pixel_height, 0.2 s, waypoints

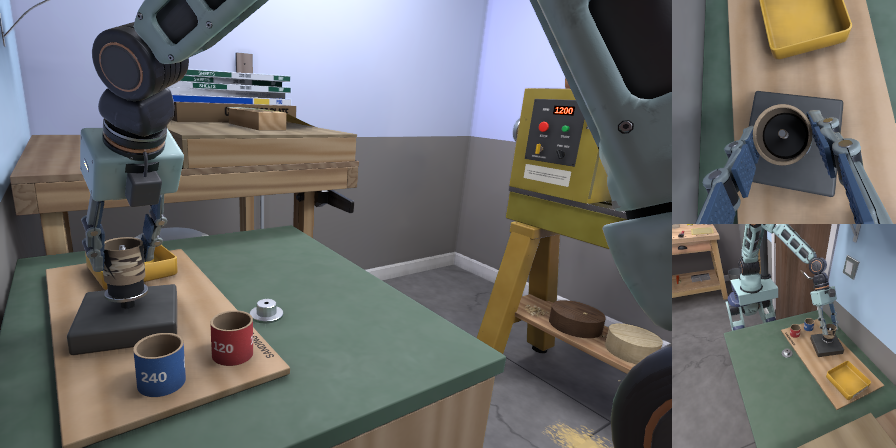R -283 216 559, -33 87 38, 75 0 66, 52. Base. Camera 347, 1 28 96, 100 -5 0

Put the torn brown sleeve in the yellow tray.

R121237148501500501498 B500500500
